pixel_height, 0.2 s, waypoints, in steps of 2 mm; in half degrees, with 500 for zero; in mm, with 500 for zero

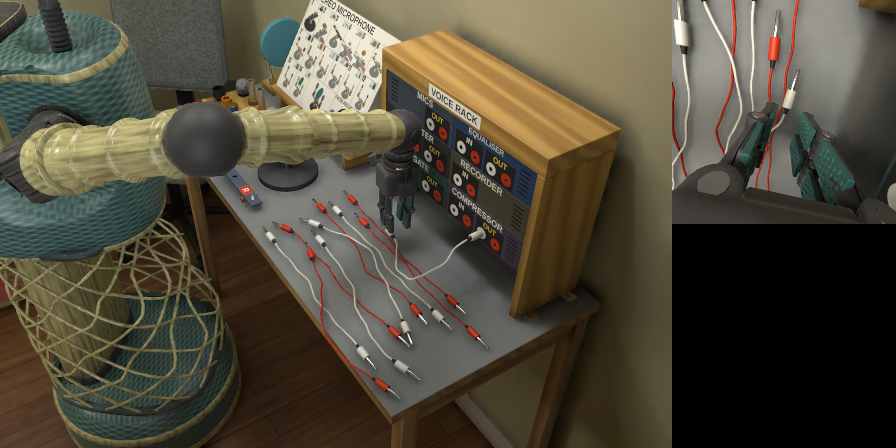R 108 954 1145, -1 100 1, 92 0 38, 28. Camera 1827, -2 65 76, 100 3 0

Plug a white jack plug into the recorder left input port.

R395224427500500501500
